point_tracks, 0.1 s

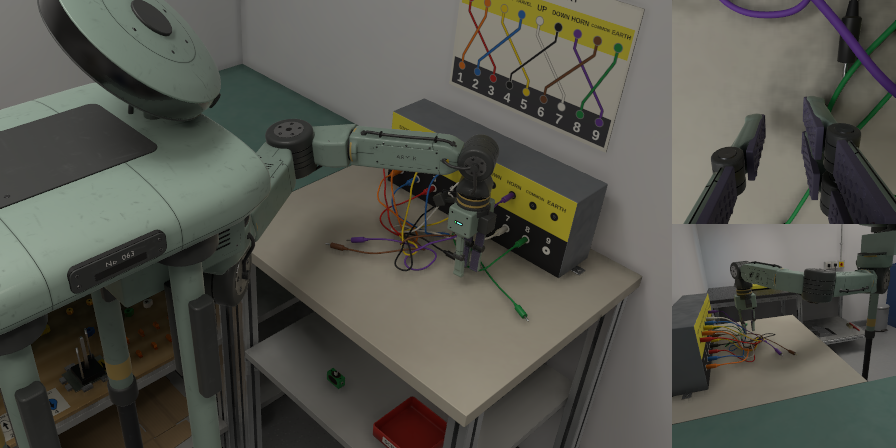R 262 81 1561, -1 83 56, 67 -41 62, 26. Base. Camera 997, 3 -82 -58
0: (470.2, 213.5, 1.494)
1: (457.2, 267.9, 1.547)
2: (470.2, 258.0, 1.575)
base: (0.000, 0.000, 0.000)

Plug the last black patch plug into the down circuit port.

0: (470.0, 220.2, 1.508)
1: (457.4, 273.9, 1.561)
2: (470.2, 263.9, 1.590)
